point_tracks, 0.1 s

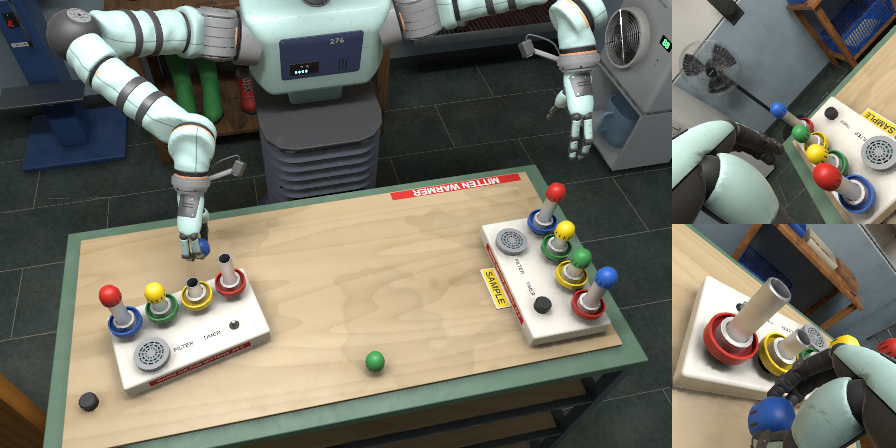R -253 42 1051, 0 62 78, -18 77 -61, 25, tips 13 20 104, 21 57 105, 5 58 105. L 406 -159 1008, 0 62 79, -20 -77 61, 81, tips 13 10 103, 18 -89 104, 3 -90 105. Base. Camera 1806, 0 -62 -79
0: (186.1, 203.7, 0.957)
1: (203.4, 236.0, 1.065)
2: (195.4, 255.2, 1.037)
3: (0.013, 0.020, 0.104)
4: (0.021, 0.057, 0.105)
5: (0.005, 0.058, 0.105)
10: (585.4, 79.3, 0.914)
11: (549.8, 115.8, 1.039)
12: (574.9, 153.8, 0.978)
13: (0.013, 0.010, 0.103)
14: (0.018, -0.089, 0.104)
15: (0.003, -0.090, 0.105)
base: (0.000, 0.000, 0.000)

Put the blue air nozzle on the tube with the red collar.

0: (187.7, 193.4, 0.913)
1: (203.6, 231.1, 1.017)
2: (199.2, 244.6, 0.998)
3: (0.015, 0.037, 0.100)
4: (0.019, 0.047, 0.103)
5: (0.005, 0.050, 0.102)
10: (585.4, 79.4, 0.914)
11: (549.9, 115.9, 1.039)
12: (575.0, 153.9, 0.978)
base: (0.000, 0.000, -0.001)
